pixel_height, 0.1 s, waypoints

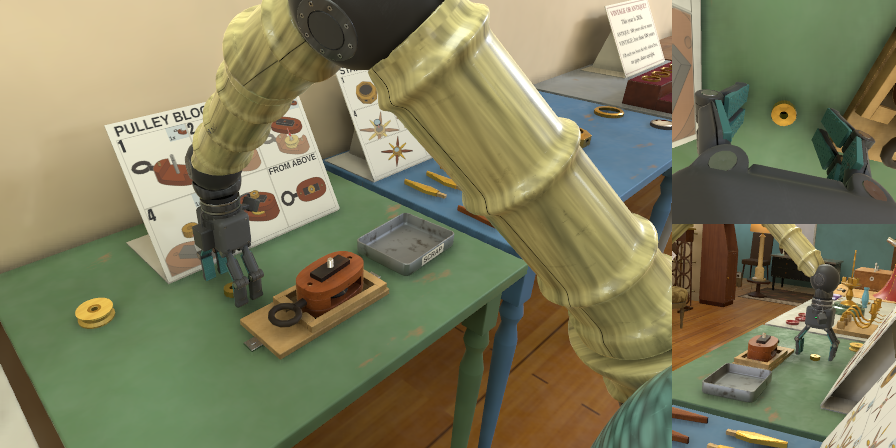R -189 546 741, 0 100 0, 67 0 -74, 92. Camera 569, -1 50 87, 100 1 0

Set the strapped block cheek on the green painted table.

R245255082500498500499
